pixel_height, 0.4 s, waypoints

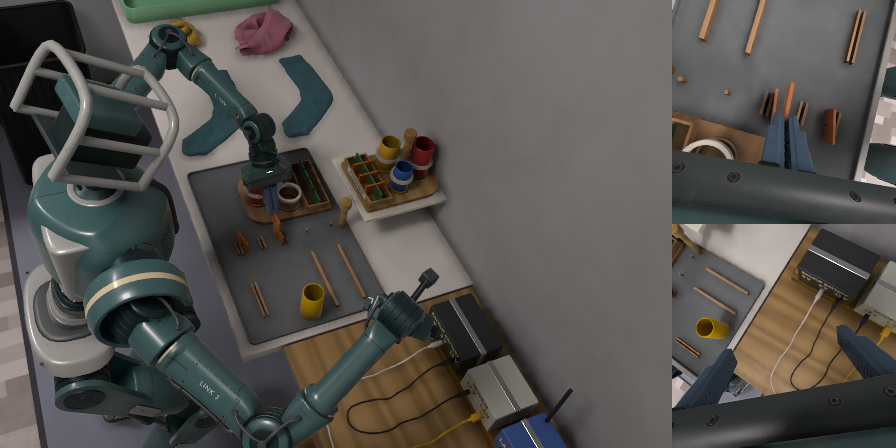R 249 1089 651, 19 86 47, 92 1 -40, 110. L -14 1266 1050, 21 88 -42, -89 -1 -45, 3. Base. Camera 1369, 9 78 62, 99 -11 0

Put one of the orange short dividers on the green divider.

R400319279 L279196115500466500501 B500500500
